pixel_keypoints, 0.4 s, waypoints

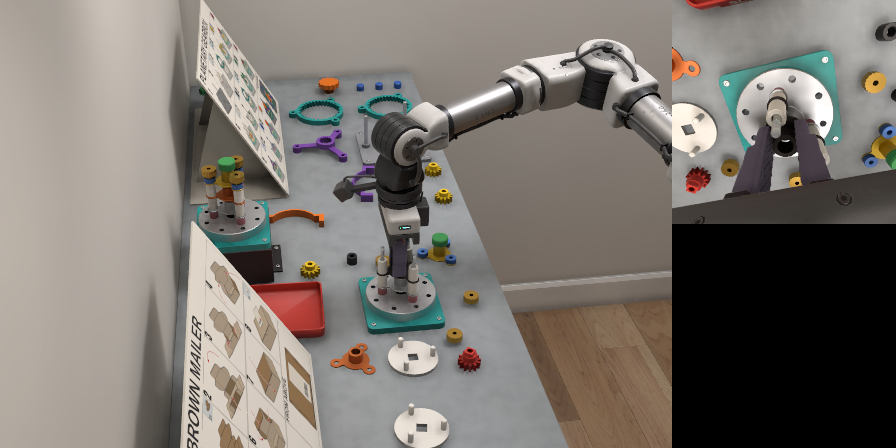R 98 63 1452, 2 83 56, -11 -55 83, 21. Base. Camera 1740, -3 -83 -55

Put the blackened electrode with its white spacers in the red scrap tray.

R560405473560512480558500469 B500500500
